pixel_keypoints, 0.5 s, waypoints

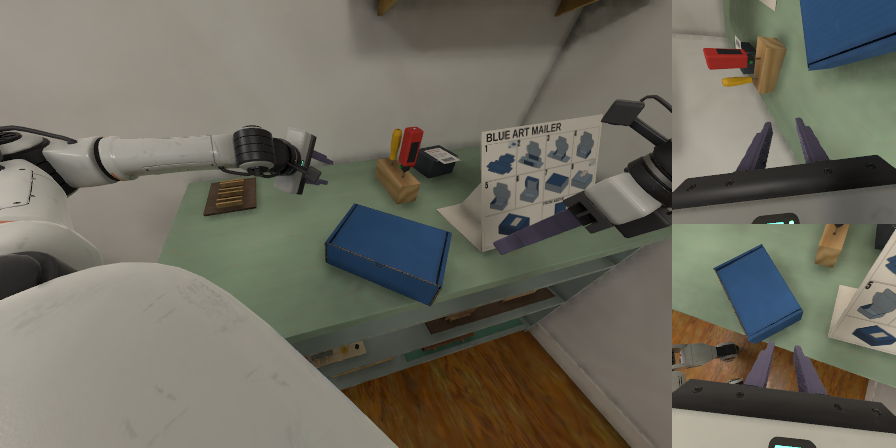R 307 32 391, -28 46 84, 89 -22 41, 36. L -30 -143 611, 41 -7 91, -28 94 20, 44. Base. Head 39 42. Camera 458, 0 -74 -68

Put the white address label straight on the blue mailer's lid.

R762473498665533498683521498 L465410500486438500492403500 B538495361
